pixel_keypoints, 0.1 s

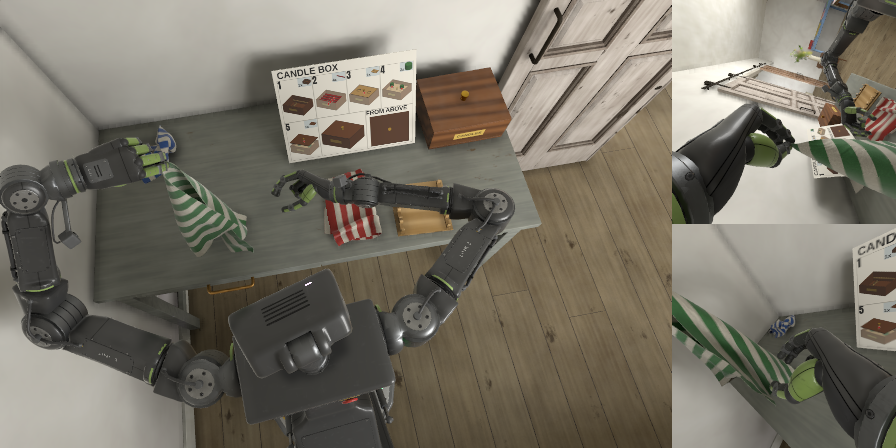R -139 -62 1104, -82 53 20, -46 -83 33, 36, tips 15 21 125, 24 72 125, 6 72 125, -10 40 66, -22 40 59. L -341 -120 827, 39 -33 86, -89 11 45, 0, tips 17 -47 122, 24 -53 125, 5 -48 122, -10 -43 56, -22 -42 51. Base. Camera 2052, -2 -36 -93

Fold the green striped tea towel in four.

R482425499448475500441453498t500499500i500500500m500500500r500500500l500500500 L272429500t501486493i497511495m500504498r500500500l501501500 B500500500
